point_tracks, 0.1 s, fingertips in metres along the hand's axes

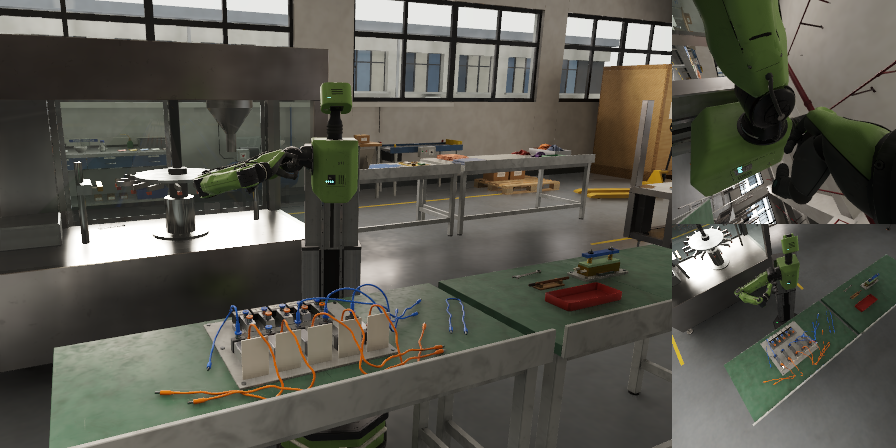R -136 -203 2009, 90 23 36, 3 -87 49, 9, tips 17 30 106, 18 64 108, 6 43 74, -10 40 66. Base. Camera 1629, 1 -97 -24
0: (268.3, 159.7, 1.965)
1: (298.5, 171.8, 2.001)
2: (298.9, 165.5, 2.016)
3 thumb: (0.017, 0.030, 0.106)
4 index: (0.018, 0.064, 0.108)
5 middle: (0.006, 0.043, 0.074)
6 ring: (-0.010, 0.040, 0.066)
base: (0.000, 0.000, 0.000)

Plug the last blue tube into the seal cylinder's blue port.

base: (0.000, 0.000, 0.115)
